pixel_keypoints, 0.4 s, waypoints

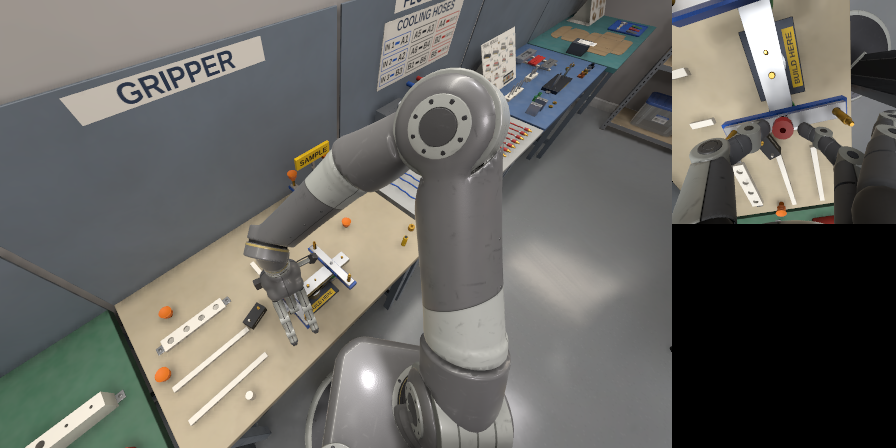R -138 206 769, 0 60 80, 45 72 -53, 37, tips 0 -31 176, 30 122 160, 0 29 178, -30 125 156. Base. Camera 1725, 0 -59 -80

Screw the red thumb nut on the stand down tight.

R445578500449595495454614505t500505500i500503497m500490500r500500500 B500500501
